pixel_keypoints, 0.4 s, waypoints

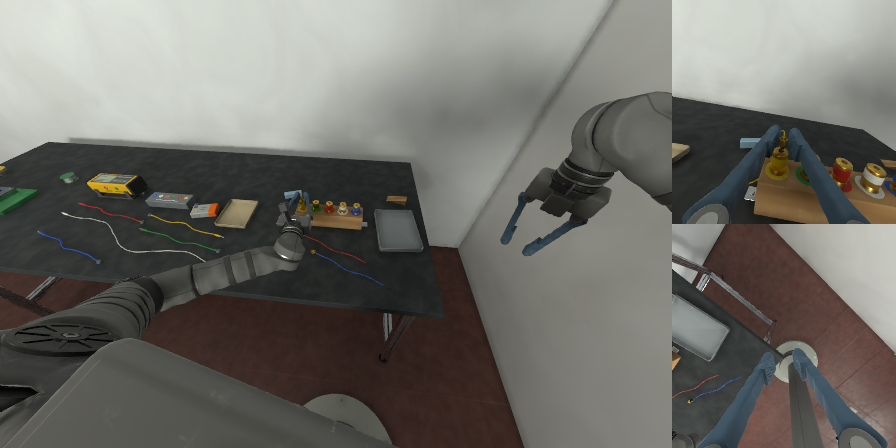R 405 41 496, 0 70 72, 69 52 -51, 28. L -123 -96 800, 5 -72 69, 100 4 -3, 12. Camera 628, 0 -70 -72

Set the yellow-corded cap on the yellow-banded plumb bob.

R719463500 L459497507468461506462461506
